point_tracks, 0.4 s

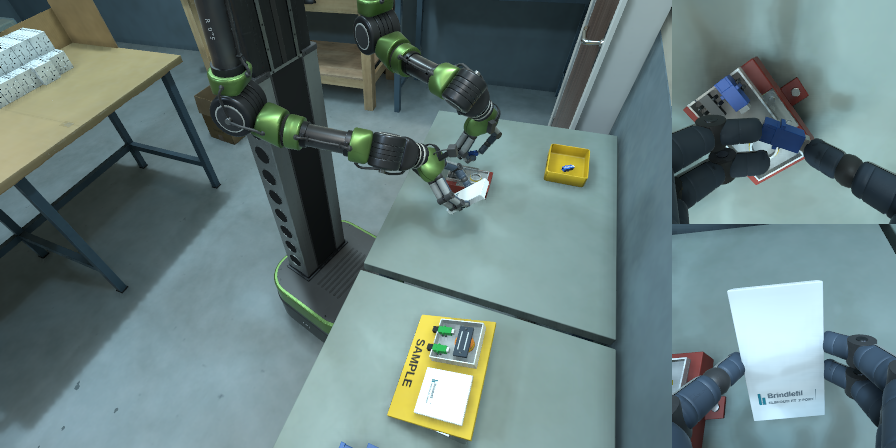R 310 -71 939, 76 62 20, -42 70 -57, 51, tips 0 -35 145, 12 33 146, -12 33 146. L 378 -184 1057, 12 65 75, 89 -40 21, 23, tips 0 22 128, 12 -22 130, -12 -16 129. Base. Camera 781, -11 -66 -74
0: (428.0, 161.3, 0.915)
1: (466.5, 184.1, 0.960)
2: (459.6, 203.6, 0.919)
3: (0.000, -0.035, 0.145)
4: (0.012, 0.033, 0.146)
5: (-0.012, 0.033, 0.146)
10: (481.0, 118.1, 0.967)
11: (480.3, 152.8, 1.061)
12: (467.3, 158.6, 1.053)
13: (0.000, 0.022, 0.128)
14: (0.012, -0.022, 0.130)
15: (-0.012, -0.016, 0.129)
base: (0.000, 0.000, 0.000)

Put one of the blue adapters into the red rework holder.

0: (428.1, 161.3, 0.915)
1: (465.9, 186.0, 0.955)
2: (460.4, 201.5, 0.923)
3: (0.000, -0.002, 0.135)
4: (0.012, 0.006, 0.137)
5: (-0.012, 0.006, 0.137)
10: (467.0, 125.1, 0.959)
11: (466.4, 161.6, 1.048)
12: (456.0, 163.4, 1.049)
13: (0.000, 0.018, 0.127)
14: (0.012, -0.016, 0.128)
15: (-0.012, -0.017, 0.129)
